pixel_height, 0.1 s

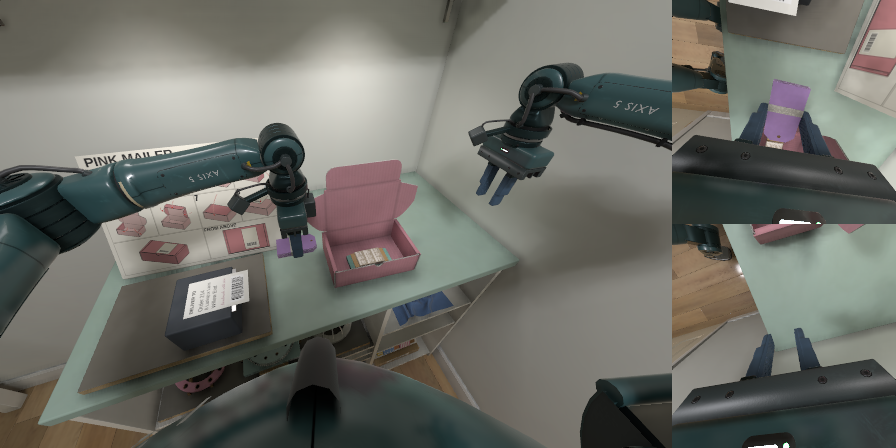R 341 291 411, 0 100 0, -26 0 97, 30. L -85 355 325, -1 100 0, -24 0 97, 43. Base. Camera 492, 0 68 73, 100 0 0

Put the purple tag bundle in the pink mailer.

R488194201 L321237133501500500497 B500500500
